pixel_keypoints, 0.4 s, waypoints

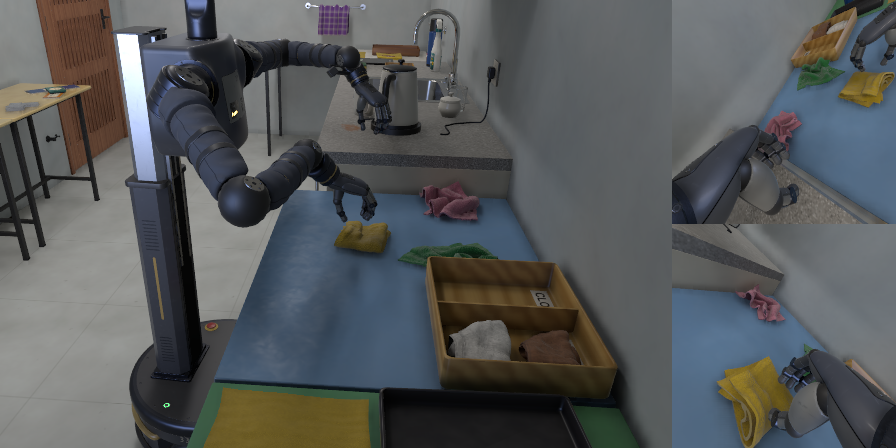R 46 -24 1394, 10 86 49, 95 -23 21, 36, tips 15 21 124, 21 72 126, 4 72 125, -12 73 121, -28 75 109. L 105 -294 1671, -3 90 43, -78 -29 55, 36, tips 14 -21 124, 21 -72 125, 4 -72 125, -13 -73 122, -28 -75 109. Base. Camera 670, 2 -90 -43

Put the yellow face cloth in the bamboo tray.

R515430478509500475526485492t500500500i500500500m500500500r500500500l500500500 L535297500525353502541359499t500500500i500500500m500500500r500500500l500500500 B500500500
